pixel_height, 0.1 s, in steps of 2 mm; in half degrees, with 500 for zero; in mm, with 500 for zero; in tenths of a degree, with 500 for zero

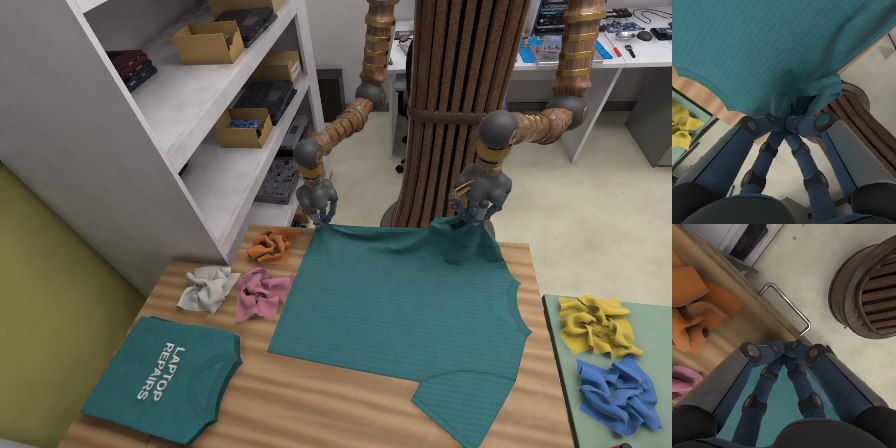R -147 855 789, 0 100 1, 98 1 -18, 1, tips 0 -11 181, 11 1 181, 0 10 182, -14 2 181. L 306 737 647, 0 100 0, -98 0 19, 8, tips 0 16 178, 13 1 180, 1 -11 179, -13 1 178. Base. Camera 1699, -8 74 66, 99 11 0

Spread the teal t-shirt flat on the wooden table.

R320220426499501500499t500517490i477500485m500476486r525498485 L471212475500499499492t500490494i479499487m500520488r518499490
